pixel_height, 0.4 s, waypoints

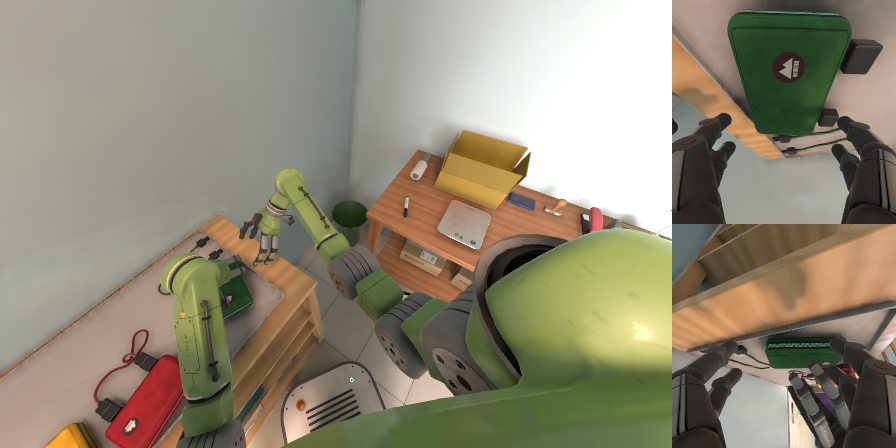R -263 618 384, -53 77 -37, 58 0 -82, 103, tips 18 -60 146, 18 59 146, -18 59 146, -18 -59 146. L -346 616 287, -29 87 41, -82 0 -57, 118, tips 18 67 147, 18 -67 147, -18 -67 147, -18 67 147. Base. Head -22 52. Camera 704, 0 79 62, 100 0 0

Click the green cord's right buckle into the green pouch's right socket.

R253247086500500500501i500500500m500500500r500500500 L216269088502524501469t500486500i500519500m500519500r500480500 B500500500
